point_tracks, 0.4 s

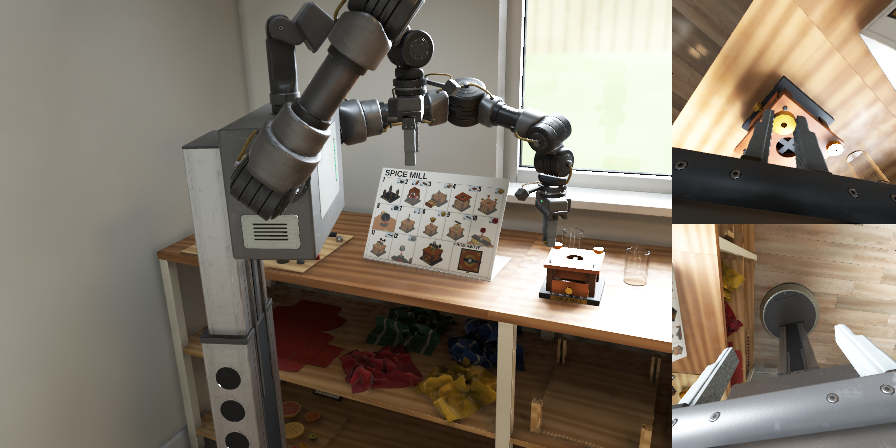R 158 -148 1282, 6 94 33, -18 33 -93, 110. L 551 41 1597, 6 94 33, 1 -33 94, 23. Base. Camera 755, -6 -94 -33
0: (409.7, 93.2, 1.243)
1: (412.9, 145.0, 1.342)
2: (409.0, 159.1, 1.222)
10: (550.7, 194.2, 1.558)
11: (545.4, 235.8, 1.618)
12: (550.7, 241.7, 1.577)
base: (0.000, 0.000, 0.000)

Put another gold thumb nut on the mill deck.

0: (409.0, 93.0, 1.244)
1: (412.3, 144.8, 1.344)
2: (408.3, 158.8, 1.223)
10: (554.9, 195.4, 1.552)
11: (551.0, 238.6, 1.601)
12: (553.8, 241.4, 1.582)
